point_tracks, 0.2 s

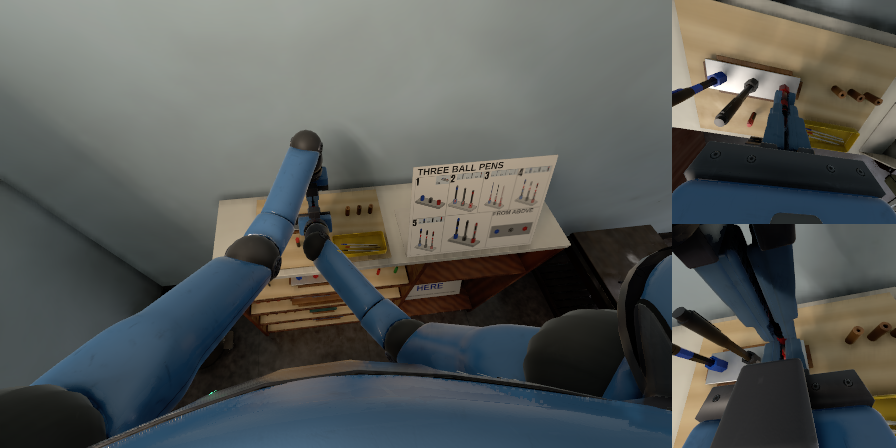R -72 -48 938, -11 -47 87, 99 -10 7, 10. L -71 -73 892, 0 52 85, 99 -11 7, 8. Base. Camera 859, 0 -52 -85
0: (314.7, 226.2, 0.833)
1: (308.3, 208.8, 0.937)
2: (317.5, 207.9, 0.939)
10: (308.9, 173.3, 0.789)
11: (316.4, 198.8, 0.893)
12: (307.3, 199.7, 0.891)
base: (0.000, 0.000, 0.000)

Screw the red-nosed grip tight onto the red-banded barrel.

0: (314.6, 226.1, 0.833)
1: (309.8, 208.7, 0.938)
2: (315.9, 208.0, 0.939)
10: (308.8, 173.5, 0.791)
11: (318.8, 199.1, 0.894)
12: (304.8, 199.6, 0.893)
